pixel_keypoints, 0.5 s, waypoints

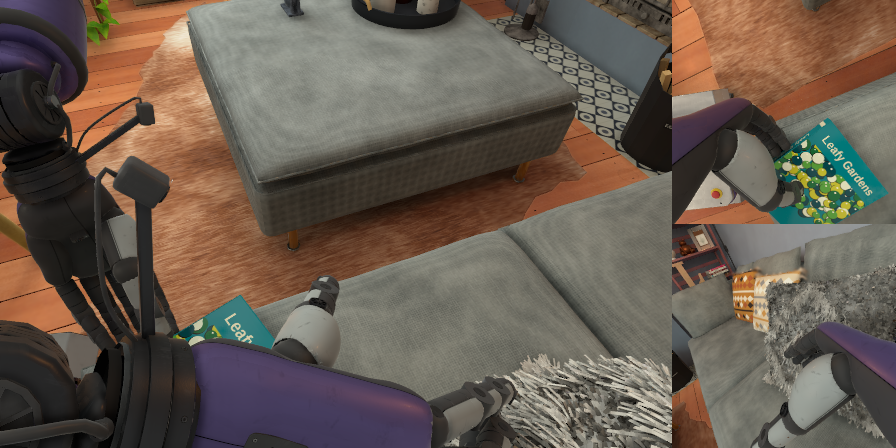R 69 121 453, 41 -9 91, 81 49 -32, 168, tips 26 -19 216, 37 182 218, 7 183 219, -22 184 213, -49 181 180. L -255 154 650, 50 87 -5, 33 -24 -92, 71, tips 26 -34 217, 37 -130 219, 7 -132 220, -21 -132 213, -48 -135 191. Camera 1057, 2 -65 -76

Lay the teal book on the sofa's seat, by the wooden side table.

R526759501492603499651763503t500500500r499501500l500500500 L267499507303599508308609501t500500500i500500501m500503499r500501499l500500500
